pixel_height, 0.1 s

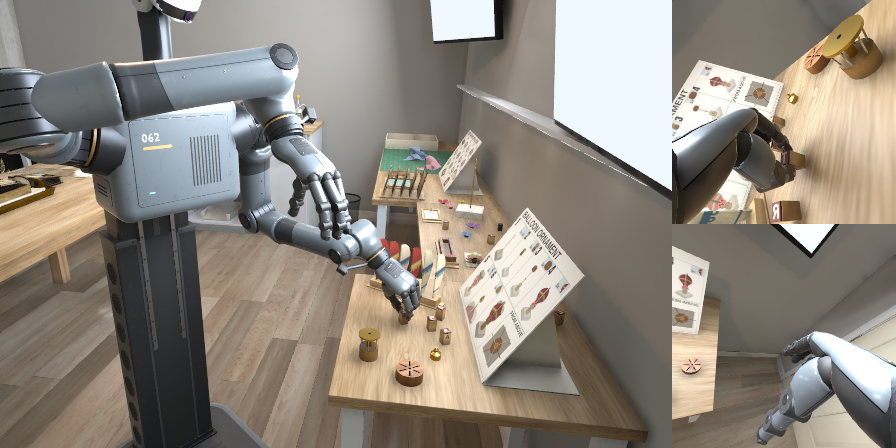R -27 250 718, 0 100 0, 69 0 -72, 96, tips 17 -13 122, 29 106 123, 6 107 125, -18 107 121. L 187 597 1017, 31 94 15, -65 10 75, 6, tips 16 -30 123, 25 -60 124, 6 -44 71, -13 -40 63. Base. Camera 632, 1 34 94, 100 -2 0

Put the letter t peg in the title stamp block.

R315218383 L405307046500500500494t502490497i499512496m500500497r500500497 B500500500
